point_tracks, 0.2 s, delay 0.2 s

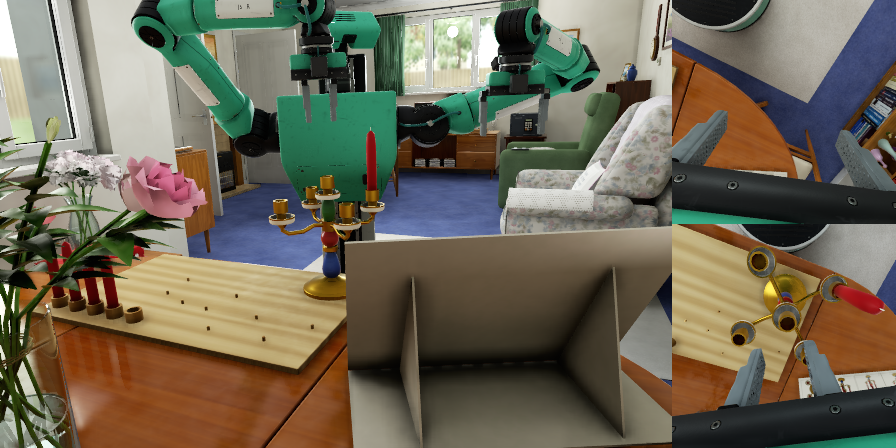R -31 -223 972, 5 96 26, 99 -8 8, 40. L 383 -206 1024, 4 96 26, 99 -2 -11, 110. Base. Camera 427, -5 -96 -26
0: (316.2, 53.7, 0.941)
1: (305.5, 116.0, 0.970)
2: (334.4, 114.2, 0.974)
10: (514.1, 70.8, 0.992)
11: (542.1, 127.5, 1.016)
12: (480.3, 129.7, 1.031)
base: (0.000, 0.000, 0.000)

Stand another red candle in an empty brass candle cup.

0: (271.5, 74.2, 0.929)
1: (261.7, 136.5, 0.958)
2: (291.2, 134.8, 0.962)
10: (514.1, 70.6, 0.992)
11: (542.1, 127.3, 1.017)
12: (480.4, 129.5, 1.031)
